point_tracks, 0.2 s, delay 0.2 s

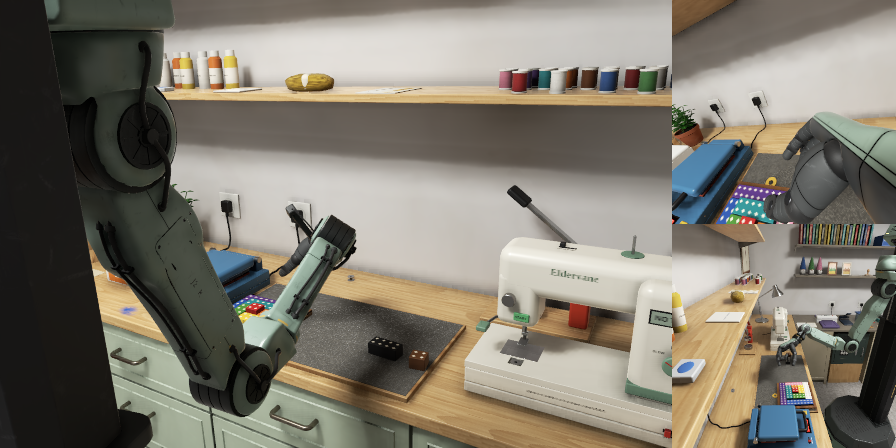R -93 94 1295, -62 51 59, 53 -27 80, 38, tips 19 17 149, 19 96 150, 8 52 89, -13 48 79. Base. Camera 632, -4 -95 -29
0: (326.7, 237.9, 1.225)
1: (287.4, 267.8, 1.272)
2: (302.2, 259.5, 1.319)
3: (0.019, 0.017, 0.149)
4: (0.019, 0.096, 0.150)
5: (0.008, 0.052, 0.089)
6: (-0.013, 0.048, 0.079)
base: (0.000, 0.000, 0.000)

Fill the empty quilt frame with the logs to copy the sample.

done
